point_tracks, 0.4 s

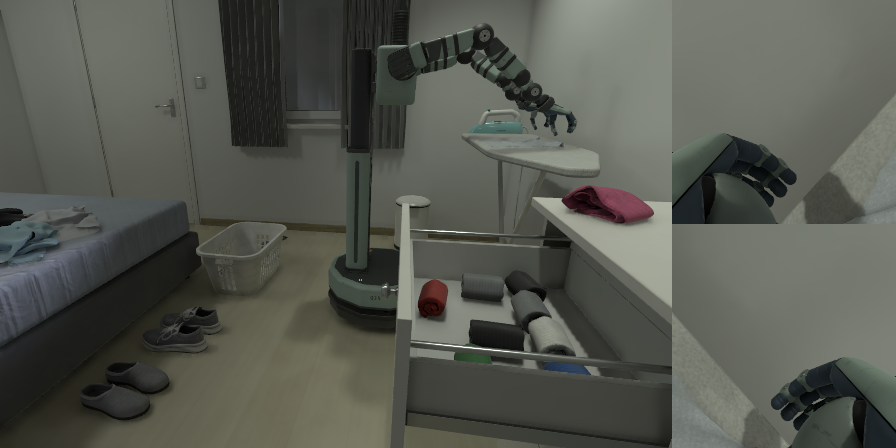R 898 -367 1484, 25 93 27, 95 -18 -25, 34, tips 12 16 105, 17 63 106, 4 63 105, -10 63 102. L 945 -450 1722, 24 94 25, -95 18 24, 35, tips 12 -16 104, 18 -63 105, 4 -62 105, -11 -63 102. Base. Camera 1066, 0 -95 -32
0: (558.7, 99.6, 1.452)
1: (553.8, 132.1, 1.491)
2: (569.0, 128.7, 1.477)
3: (0.012, 0.016, 0.105)
4: (0.017, 0.063, 0.106)
5: (0.004, 0.063, 0.105)
6: (-0.010, 0.063, 0.102)
10: (537.6, 98.5, 1.692)
11: (533.9, 126.6, 1.729)
12: (546.8, 123.7, 1.716)
13: (0.012, -0.016, 0.104)
14: (0.018, -0.063, 0.105)
15: (0.004, -0.062, 0.105)
16: (-0.011, -0.063, 0.102)
base: (0.000, 0.000, 0.000)

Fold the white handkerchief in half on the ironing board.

0: (556.2, 97.0, 1.451)
1: (549.1, 129.5, 1.491)
2: (564.2, 127.2, 1.479)
4: (0.017, 0.062, 0.106)
10: (535.3, 96.3, 1.690)
11: (529.7, 124.4, 1.729)
12: (542.6, 122.3, 1.717)
14: (0.017, -0.064, 0.105)
